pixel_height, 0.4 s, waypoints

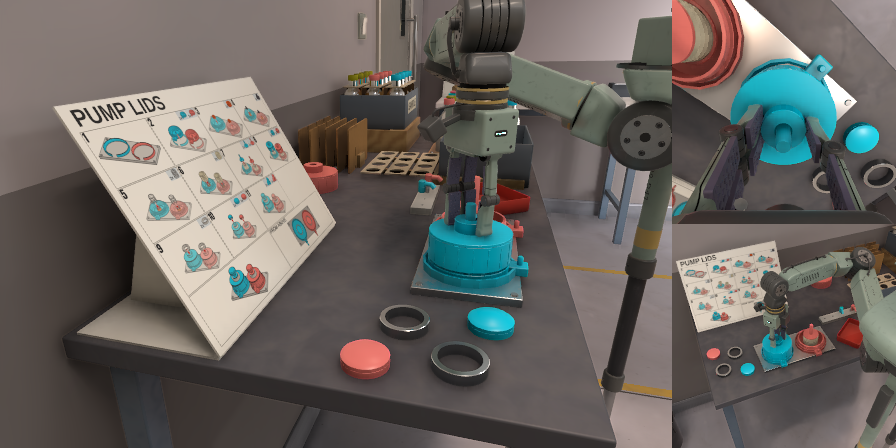R 181 226 619, 0 100 0, 36 0 -93, 42. Base. Camera 315, -1 35 94, 100 2 0

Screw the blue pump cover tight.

R471216088500607500496 B500500500
